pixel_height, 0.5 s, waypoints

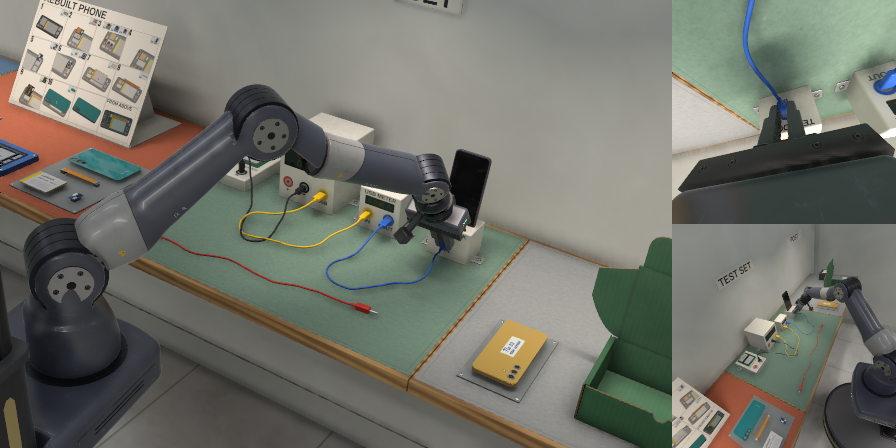R 273 858 1412, 30 84 46, -84 1 53, 12. Base. Camera 910, 4 51 86, 100 -7 0

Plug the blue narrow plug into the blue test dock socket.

R443240052500500500516 B500500500
